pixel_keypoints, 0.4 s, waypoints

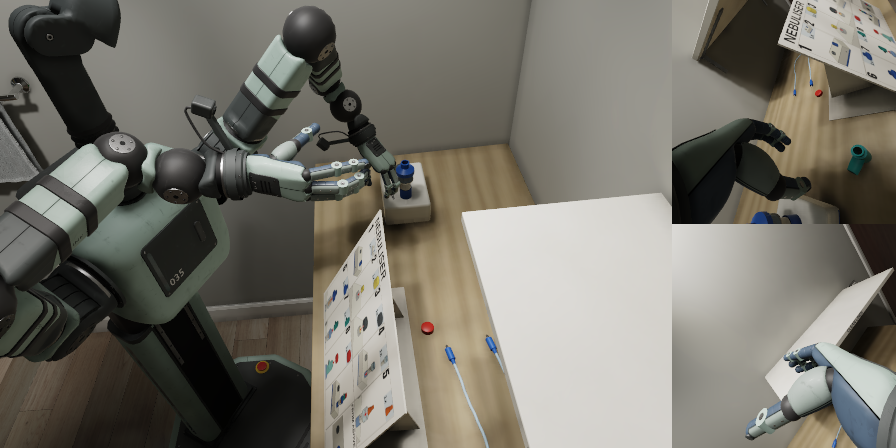R 1 -97 631, 79 -48 38, 62 58 -53, 81, tips 13 -10 103, 18 89 104, 3 90 105, -11 90 102. L 100 -86 1149, 10 71 70, -71 -43 55, 47, tips 13 -9 104, 20 -69 105, 5 -69 105, -8 -34 55. Base. Camera 1755, -12 -70 -70

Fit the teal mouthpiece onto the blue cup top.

R420450501476357500525416500 L526459536524500539536529528t500500500i500499500m500500500r500500500 B500500500
